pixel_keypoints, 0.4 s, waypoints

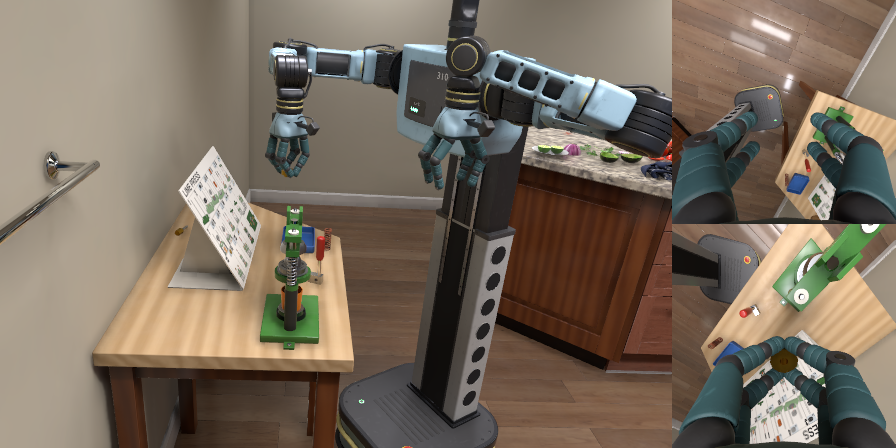R -112 -126 1215, -7 91 40, -70 24 -67, 0, tips 19 -7 130, 19 8 130, -19 7 130, -19 -7 130. L 217 -87 990, -5 92 39, -93 10 -36, 54, tips 18 35 131, 19 -35 131, -19 -36 131, -19 35 131. Base. Camera 1455, 6 -92 -39

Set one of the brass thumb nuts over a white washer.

R452364466452440468449444465t499504498i500494497m500493497r500506497 L622335499596432499629428499i500500500m500501500r500500500 B500500500
